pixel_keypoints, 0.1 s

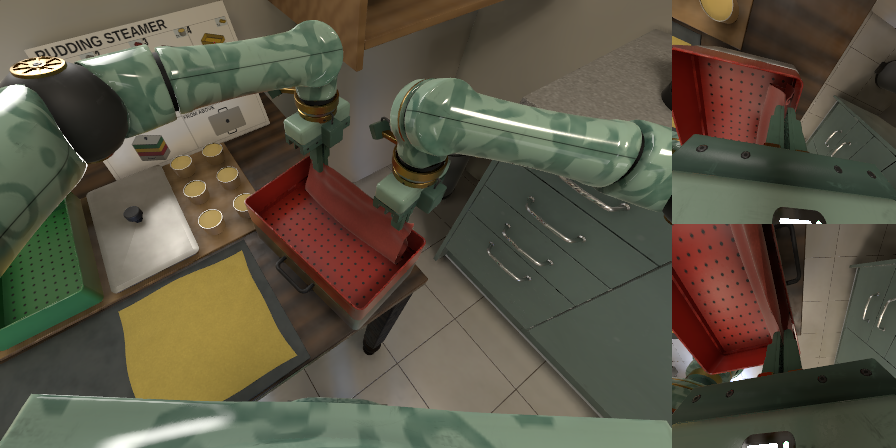R 109 -6 511, 0 55 84, 71 -59 38, 2. L -31 -119 592, 0 55 84, 71 -59 39, 3. Base. Head 2 57. Camera 1351, 0 -55 -84

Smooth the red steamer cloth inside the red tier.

R574424491556502495563492491 L477333496484408495477415499 B500500500
